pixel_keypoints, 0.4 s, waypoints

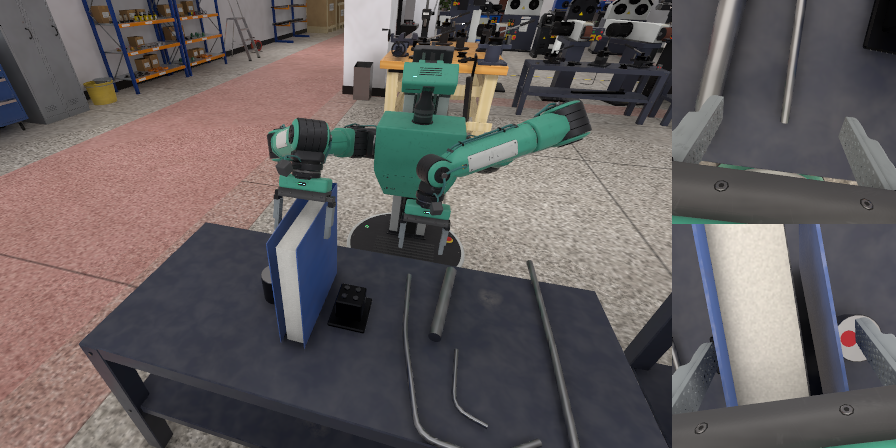R -78 11 780, -10 97 24, -96 -15 23, 110. L 229 60 914, -6 91 40, -96 -16 22, 94. Camera 1317, 0 -82 -57

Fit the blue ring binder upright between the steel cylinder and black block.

R477349491 L591469500
